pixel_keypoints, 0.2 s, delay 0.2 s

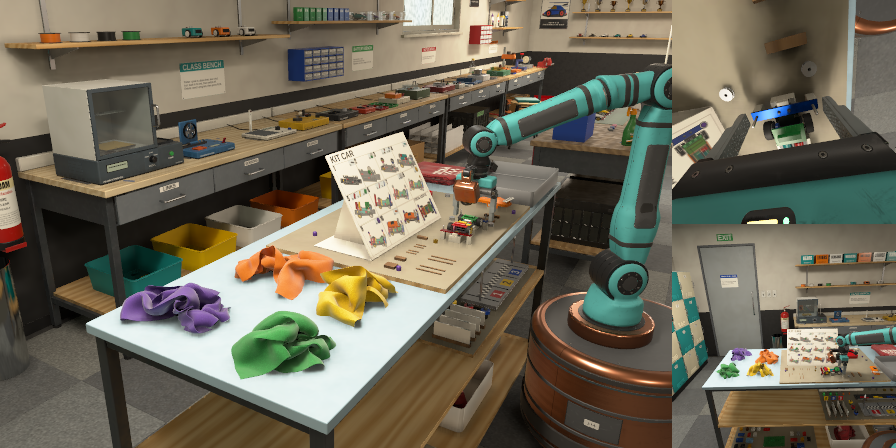R 419 -30 1767, 0 94 34, 84 18 -51, 100. Base. Camera 618, 0 -94 -33

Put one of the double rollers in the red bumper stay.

R632400520
